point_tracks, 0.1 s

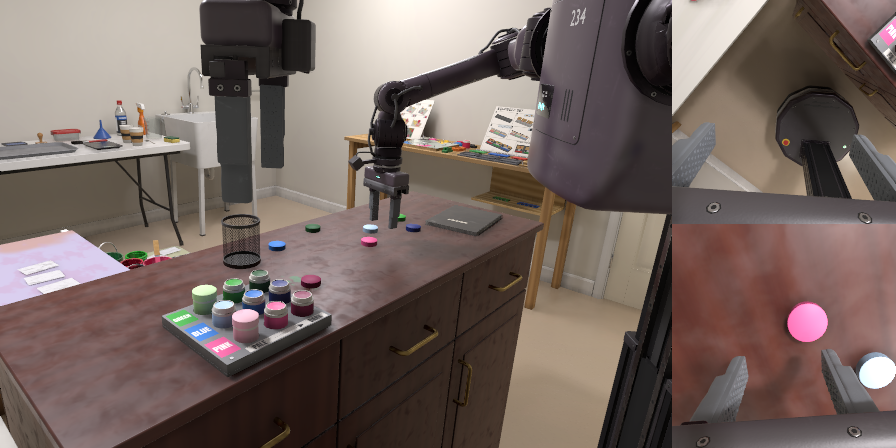R 114 -11 1172, -3 95 32, -57 -28 77, 60. L -65 -46 401, -3 95 32, 8 -31 95, 110. Base. Camera 429, 3 -95 -32
0: (385.7, 169.3, 1.134)
1: (393.3, 223.0, 1.142)
2: (371.8, 214.0, 1.203)
10: (253.0, 8.2, 0.363)
11: (272.5, 152.8, 0.462)
12: (234.3, 186.1, 0.339)
base: (0.000, 0.000, 0.000)

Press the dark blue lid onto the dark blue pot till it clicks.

0: (397.2, 167.2, 1.176)
1: (404.6, 218.9, 1.184)
2: (383.2, 210.3, 1.245)
10: (252.6, 8.2, 0.362)
11: (272.3, 152.7, 0.462)
12: (234.1, 186.3, 0.339)
